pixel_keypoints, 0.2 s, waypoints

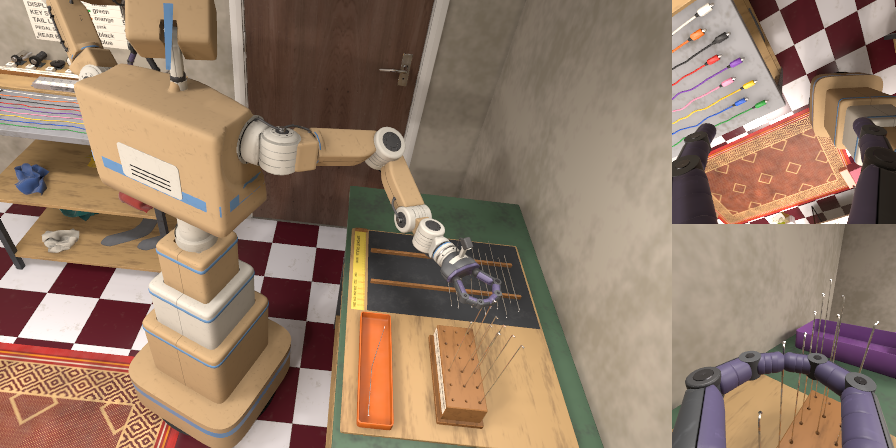R 343 176 1013, 47 62 -62, -88 26 -40, 0, tips 0 -6 130, 0 5 130. L -666 -510 1625, -9 73 68, 88 37 -29, 126, tips 0 75 146, 0 -74 147. Base. Camera 1030, 9 -73 -68

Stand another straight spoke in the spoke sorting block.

R618572512656624514647631512t500503498i500495496 L304231500327291500295273500 B500500500
